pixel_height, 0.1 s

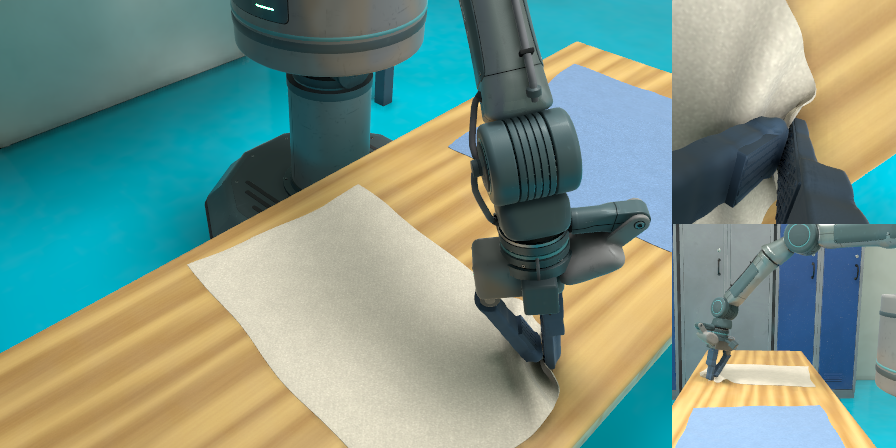R 222 573 498, 23 97 -4, 97 -23 -12, 1. Camera 585, 0 62 78, 100 0 0

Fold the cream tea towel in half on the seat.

R537351009500500501499
